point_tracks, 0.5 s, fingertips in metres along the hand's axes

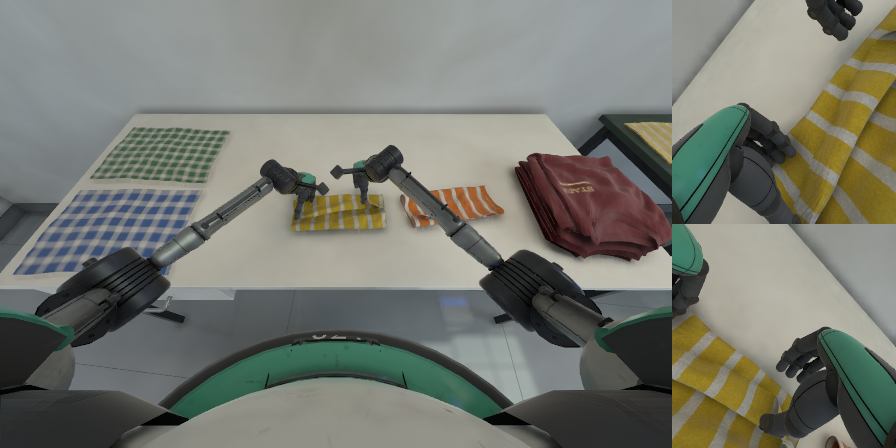R 75 -107 703, 1 55 83, -16 -82 55, 51, tips 15 4 124, 21 70 125, 4 71 125, -13 71 122, -28 72 109. L -89 -75 725, -1 57 82, -30 78 -55, 68, tips 6 27 115, 21 -56 125, 4 -56 125, -12 -57 121, -27 -59 109. Base. Head 0 54. Camera 1368, 0 -54 -84
0: (362.4, 158.7, 0.603)
1: (361.5, 197.6, 0.683)
2: (356.5, 180.9, 0.722)
3 thumb: (0.015, 0.004, 0.124)
4 index: (0.021, 0.070, 0.125)
5 middle: (0.004, 0.071, 0.125)
6 ring: (-0.013, 0.071, 0.122)
7 little: (-0.028, 0.072, 0.109)
10: (303.7, 171.9, 0.627)
11: (302.3, 210.2, 0.701)
12: (312.2, 190.4, 0.749)
13 thumb: (0.006, 0.027, 0.115)
14 index: (0.021, -0.056, 0.125)
15 middle: (0.004, -0.056, 0.125)
16 ring: (-0.012, -0.057, 0.121)
17 little: (-0.027, -0.059, 0.109)
base: (0.000, 0.000, 0.000)
head: (-0.001, 0.947)

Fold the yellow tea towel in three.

0: (368.9, 159.6, 0.589)
1: (363.7, 195.5, 0.679)
2: (365.1, 184.1, 0.703)
3 thumb: (0.015, 0.023, 0.123)
4 index: (0.021, 0.067, 0.125)
5 middle: (0.004, 0.069, 0.125)
7 little: (-0.028, 0.073, 0.109)
10: (303.7, 172.0, 0.627)
11: (302.3, 210.2, 0.702)
12: (312.2, 190.4, 0.750)
16 ring: (-0.012, -0.058, 0.122)
17 little: (-0.027, -0.058, 0.109)
